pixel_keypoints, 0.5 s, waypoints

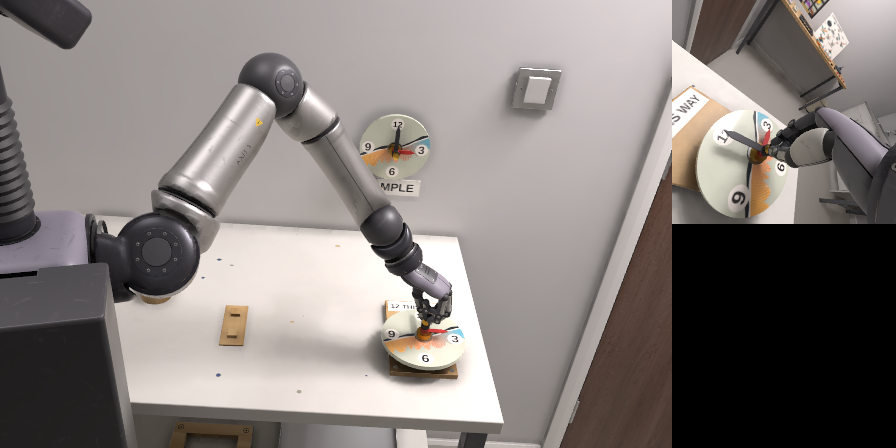R 162 160 1135, -4 84 54, 96 19 -21, 0, tips 13 32 105, 18 42 104, 3 45 104, -9 34 55. Base. Camera 830, 6 -84 -54

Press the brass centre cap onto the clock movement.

R597563509581641508595647507t498502499i500501500m500499500r500500500 B500500500
